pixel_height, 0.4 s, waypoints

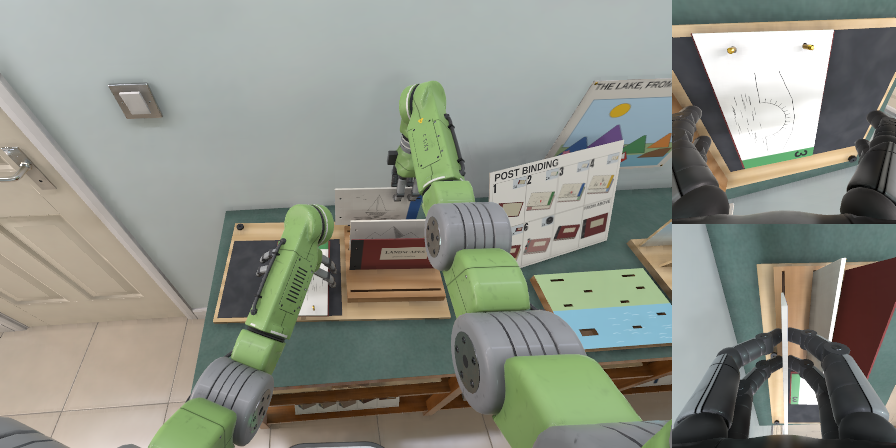R 171 596 586, 0 100 1, 3 1 -100, 0, tips 18 -6 145, 18 8 147, -18 7 146, -18 -7 146. L -99 721 423, -19 97 15, -98 -20 5, 126, tips 18 93 133, 18 -93 134, -18 -92 134, -18 92 135. Base. Camera 793, 0 78 63, 100 0 0

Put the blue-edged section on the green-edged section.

R356190210500500500500t500530479i500455464m500457467r500543466 L293269097529517542500t500500500i500500500m500499499r500501499 B500500500
